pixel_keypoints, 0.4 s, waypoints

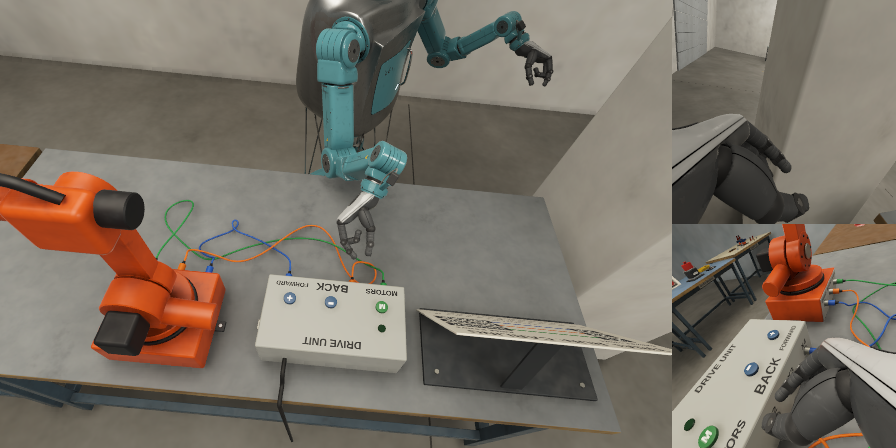R 56 65 845, 21 98 3, -97 20 14, 8, tips 15 30 124, 15 63 126, 7 43 74. L 677 -477 1226, -4 100 0, -100 -4 -6, 17, tips 15 -25 125, 16 -69 126, 6 -44 74. Base. Camera 886, 6 -58 -81

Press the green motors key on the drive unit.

R519494445539568459531573451t500508500i501491500m499500500 L701234500696286500704287500t500500500i500500500m500500500
